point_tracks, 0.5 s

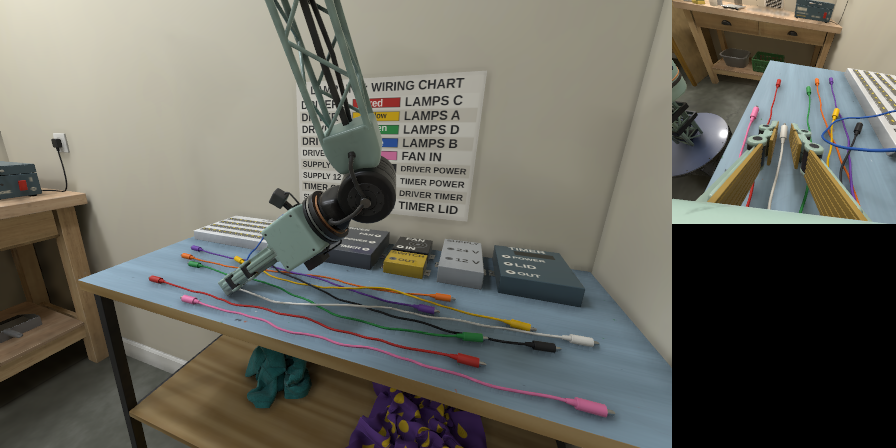R -201 113 622, -74 50 45, 36 -27 89, 23. Camera 1155, 0 -96 -29
0: (274.2, 251.8, 0.568)
1: (228.3, 283.6, 0.602)
2: (242.3, 274.4, 0.641)

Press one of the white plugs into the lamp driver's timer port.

0: (274.7, 251.7, 0.567)
1: (232.1, 280.3, 0.612)
2: (238.6, 276.0, 0.630)
